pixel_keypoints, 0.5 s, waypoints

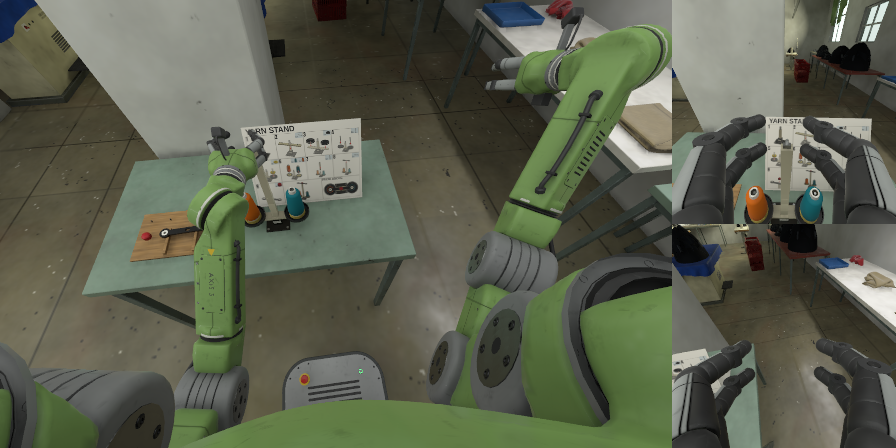R 392 -321 566, 8 -44 90, 100 7 -5, 71, tips 19 -43 146, 18 44 146, -18 44 147, -18 -44 147. L -224 -193 609, -12 -69 72, 99 -10 7, 41, tips 18 28 147, 18 -29 147, -18 -28 147, -18 27 146. Base. Camera 839, -1 -53 -85

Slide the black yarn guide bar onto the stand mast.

R707271498650278499695280497t500500500i500500500m500500500r500500500 L393417503414376503391378505t501499500i500500500m500500500r500500499 B534606500
